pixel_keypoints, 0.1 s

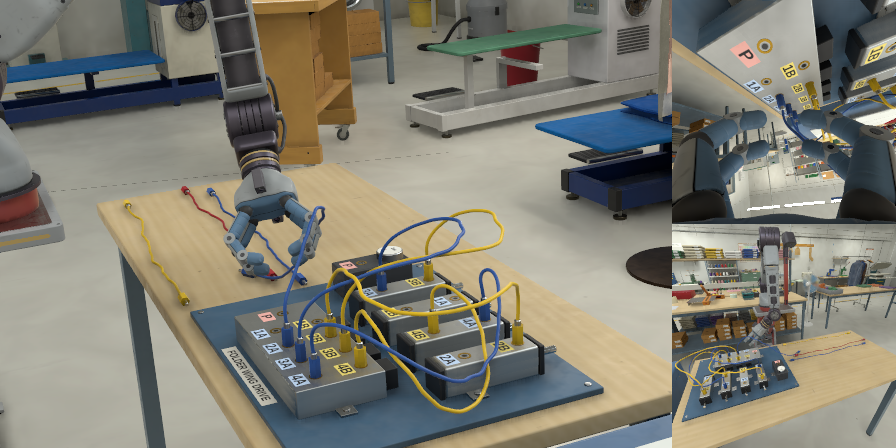R -82 60 1531, 20 87 -45, 97 -25 -6, 32, tips 18 -24 131, 18 24 131, -18 27 130, -18 -25 131. Base. Camera 661, -7 -95 -31

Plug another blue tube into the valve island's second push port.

R425396522423505523454493523t500500501i500500500m500498500r500500500 B500500500
